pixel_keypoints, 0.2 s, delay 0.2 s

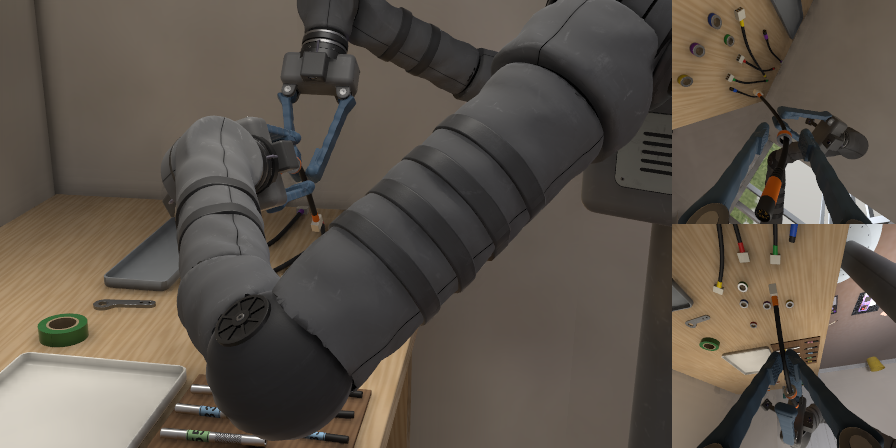R -40 -70 1209, -14 95 -28, 97 8 -21, 6. L -54 -73 1140, 27 -7 96, -27 -96 1, 47. Camera 1295, -1 -95 -32

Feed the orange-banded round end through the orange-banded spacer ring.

R482295499461418498476420499 L422412500447365500464456500
